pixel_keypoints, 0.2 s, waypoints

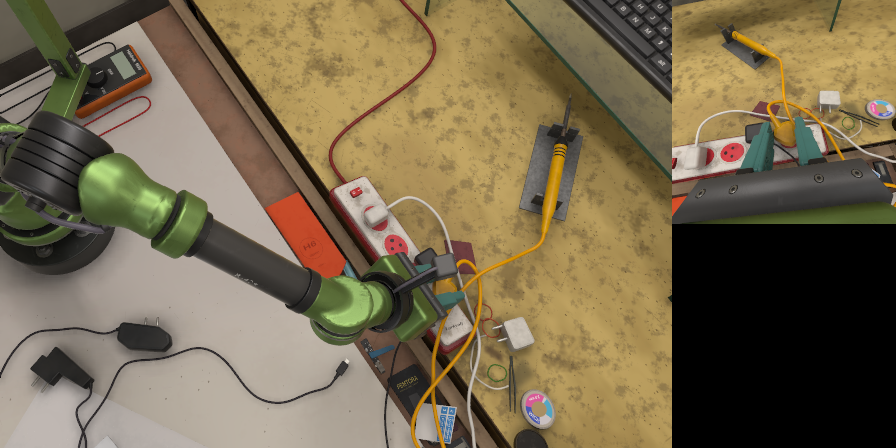R 140 83 890, 62 -4 79, 52 77 -37, 31. Camera 941, 0 -36 -93

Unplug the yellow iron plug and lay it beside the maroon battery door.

R557587505603567498611586511
